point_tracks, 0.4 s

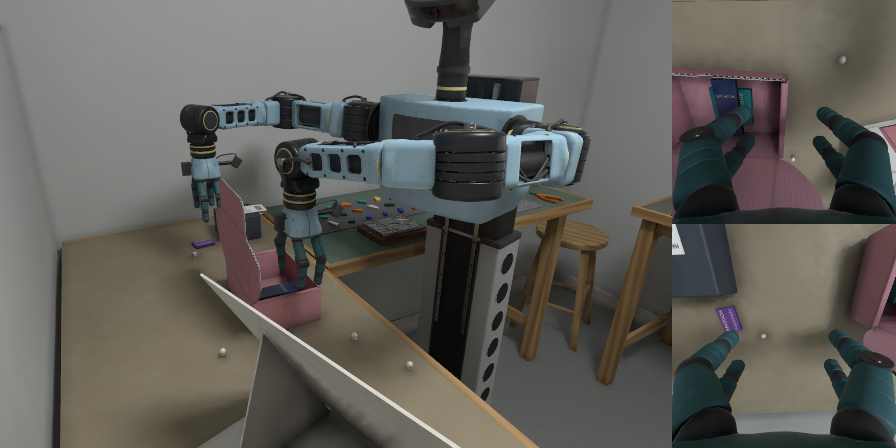R -320 -39 1091, -2 93 37, 46 33 -83, 93, tips 19 -55 131, 19 54 131, -19 55 131, -19 -54 131. L -70 89 842, -3 93 37, 49 34 -80, 67, tips 18 42 131, 19 -42 131, -19 -41 131, -19 42 131. Base. Camera 521, 1 -93 -37
0: (203.1, 160.8, 1.047)
1: (203.1, 201.1, 1.138)
2: (212.7, 214.8, 1.045)
3: (0.019, -0.055, 0.131)
4: (0.019, 0.054, 0.131)
5: (-0.019, 0.055, 0.131)
6: (-0.019, -0.054, 0.131)
10: (298.7, 211.0, 0.798)
11: (308.6, 278.9, 0.807)
12: (289.6, 259.9, 0.877)
13: (0.018, 0.042, 0.131)
14: (0.019, -0.042, 0.131)
15: (-0.019, -0.041, 0.131)
16: (-0.019, 0.042, 0.131)
base: (0.000, 0.000, 0.000)

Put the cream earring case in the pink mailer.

0: (203.2, 160.7, 1.048)
1: (203.2, 201.0, 1.139)
2: (212.8, 214.7, 1.045)
6: (-0.019, -0.055, 0.131)
10: (346.3, 228.8, 0.708)
11: (359.4, 304.4, 0.718)
12: (332.0, 281.9, 0.787)
14: (0.019, -0.042, 0.132)
16: (-0.019, 0.041, 0.131)
